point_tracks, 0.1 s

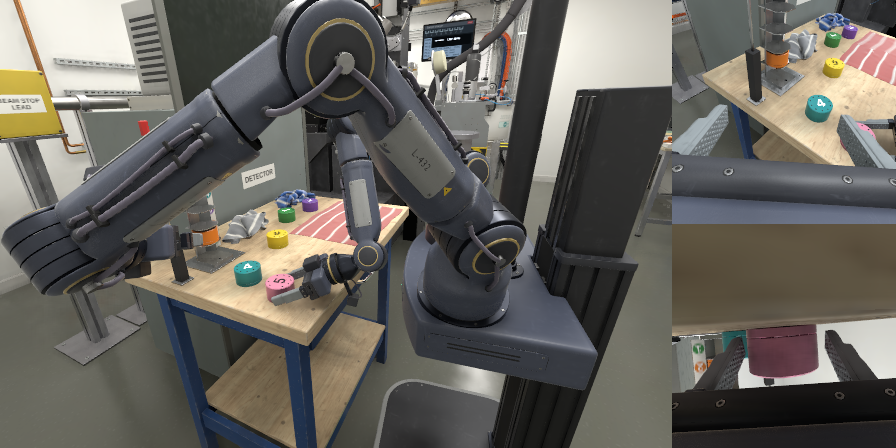R -125 152 727, -90 36 22, -7 38 -92, 80. L -297 32 523, -14 3 99, 99 -9 15, 110. Base. Camera 1247, -3 -93 -37
0: (327.6, 270.8, 0.700)
1: (286.4, 276.2, 0.773)
2: (276.4, 300.5, 0.681)
10: (121.0, 244.7, 0.404)
11: (199.7, 238.5, 0.532)
12: (117.6, 245.8, 0.513)
base: (0.000, 0.000, 0.000)

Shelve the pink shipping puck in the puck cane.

0: (327.7, 270.9, 0.701)
1: (286.1, 276.9, 0.770)
2: (276.7, 299.6, 0.683)
10: (120.9, 244.8, 0.404)
11: (199.6, 238.5, 0.532)
12: (117.5, 245.9, 0.513)
